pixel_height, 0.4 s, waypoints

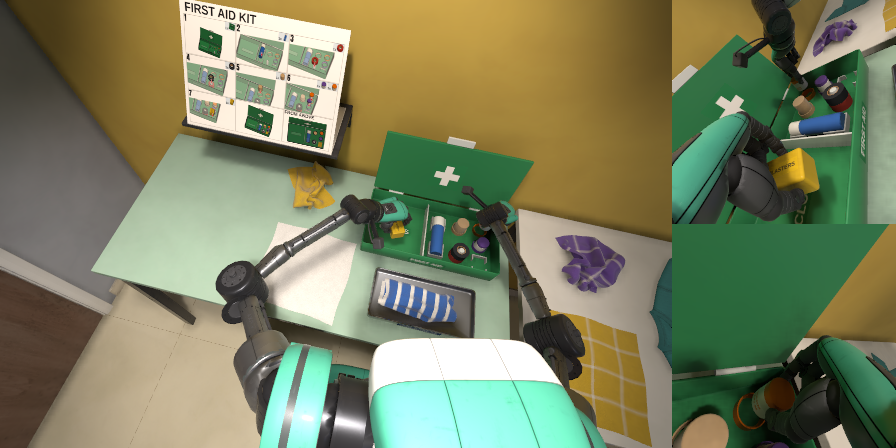R 560 937 547, 11 99 8, 81 -13 57, 19, tips 15 23 124, 15 69 125, 6 45 62, -10 43 56, -22 42 51. L 233 884 487, 25 96 10, -90 27 -34, 24, tips 15 -18 125, 15 -70 125, 6 -45 62, -10 -43 56, -22 -42 51. Base. Camera 1019, 5 87 48, 100 -5 0

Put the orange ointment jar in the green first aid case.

R488221072501500500485t502516496i502484496m500500500r500500500l501499501 L396225136500500500485t501484497i502516496m500501501r500500500l500500500 B500500500
